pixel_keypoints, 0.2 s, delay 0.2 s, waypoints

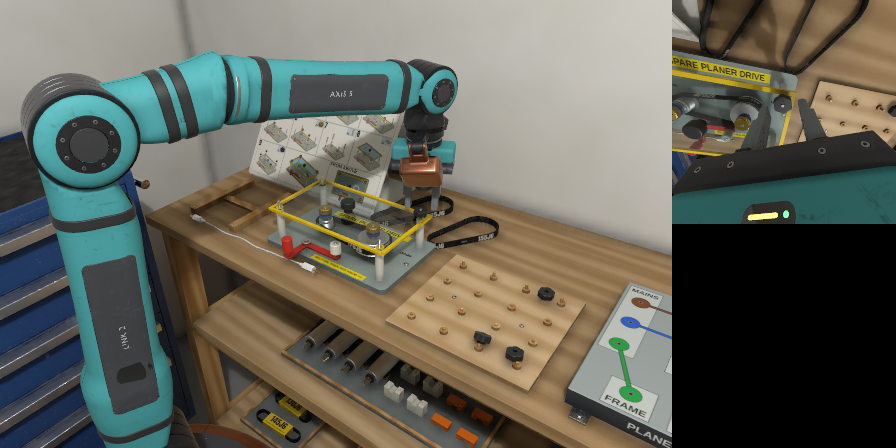R 165 -43 1023, 4 86 51, 96 10 -26, 39. Camera 612, -5 -86 -51

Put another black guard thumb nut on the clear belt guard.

R605385458583481435611477467
